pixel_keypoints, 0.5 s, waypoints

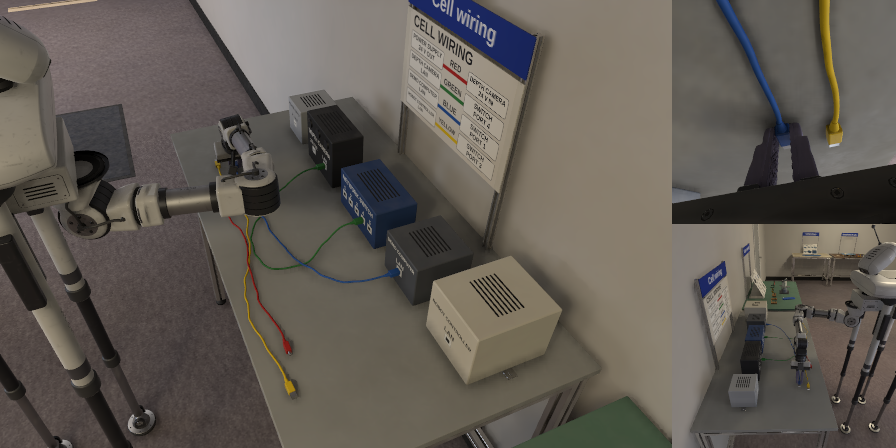R -313 -187 1717, -14 33 93, -96 19 -21, 14. Base. Camera 999, 0 -76 -66

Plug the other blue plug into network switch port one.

R400362464410390466403390470 B500500500
